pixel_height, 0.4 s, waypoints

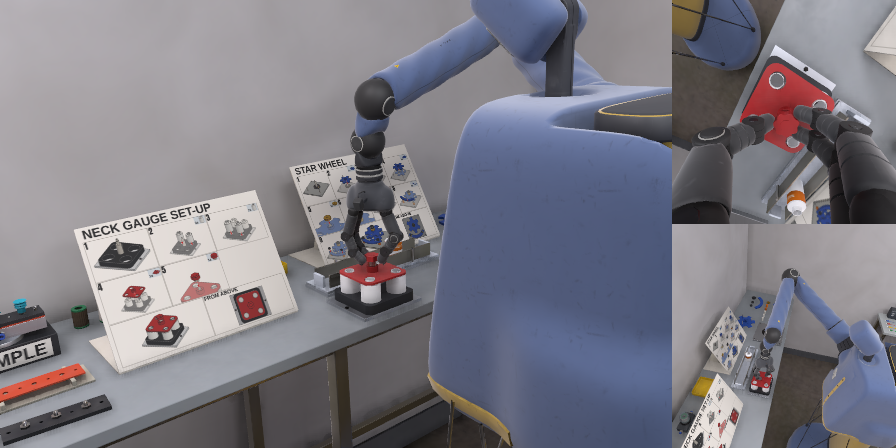R 56 512 1427, 0 100 0, -90 0 45, 22, tips 0 -23 175, 15 22 177, -15 22 178. Base. Camera 629, -2 29 96, 100 6 0

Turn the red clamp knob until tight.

R372254118500500500500t500498500i500502500m500502500 B500500500
